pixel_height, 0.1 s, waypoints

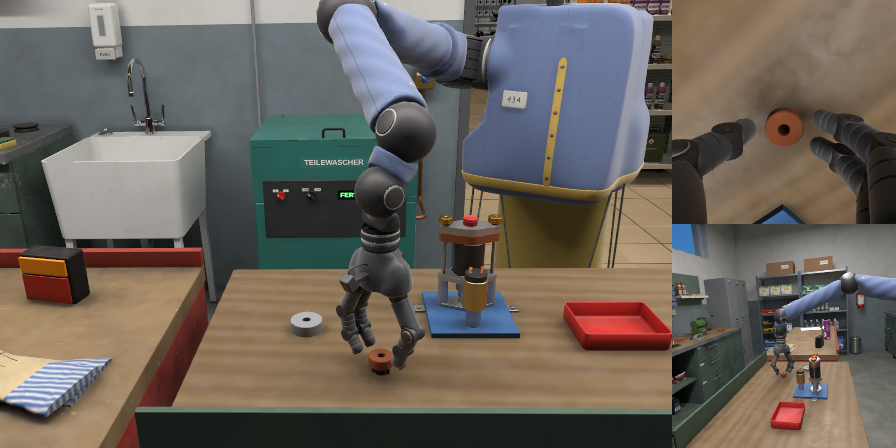R 62 529 861, 1 100 0, -69 1 73, 56, tips 0 -40 177, 15 38 178, -15 39 178. Base. Camera 578, -1 34 94, 100 2 0

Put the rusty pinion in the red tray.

R380351039499502500501t500500500i500500500m500500500 B501500500
